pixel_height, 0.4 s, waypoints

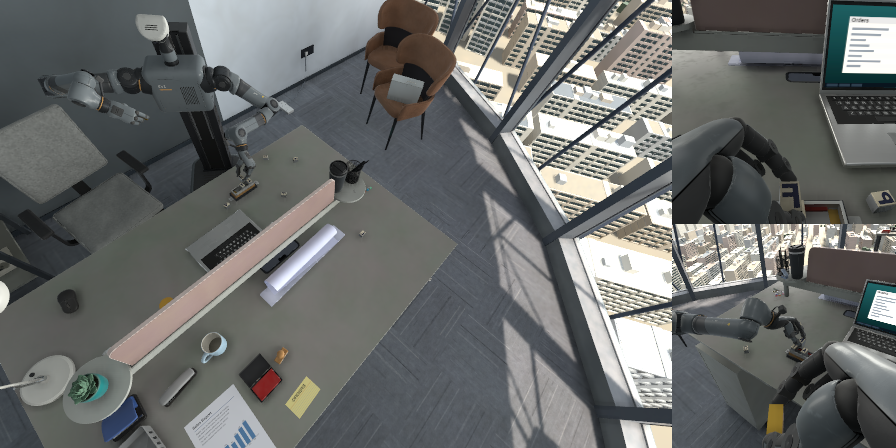R -794 978 1089, 13 79 60, 91 15 -39, 11, tips 17 27 123, 25 66 125, 6 45 64, -14 43 57. L -379 1252 995, -36 81 -46, -88 -14 45, 12, tips 17 -26 123, 25 -64 125, 6 -45 64, -13 -42 57. Base. Camera 1358, 9 86 50, 100 -10 0

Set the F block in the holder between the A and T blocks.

R141116381500500500489t503516496i499485495m500500500r500500500 L244177092500501499488t503484496i499515495m500500500r500501501 B500500500
